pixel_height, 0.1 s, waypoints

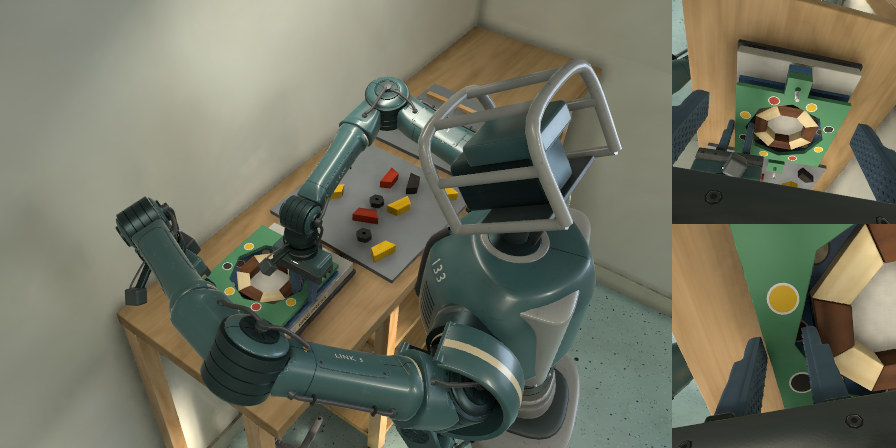R -61 1061 891, 1 100 -1, -82 1 57, 29. L -238 883 747, 17 96 23, -80 0 60, 110. Base. Camera 1139, 0 70 71, 100 0 0

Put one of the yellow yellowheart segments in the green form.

R303289081501500500500 L193287255 B500500500
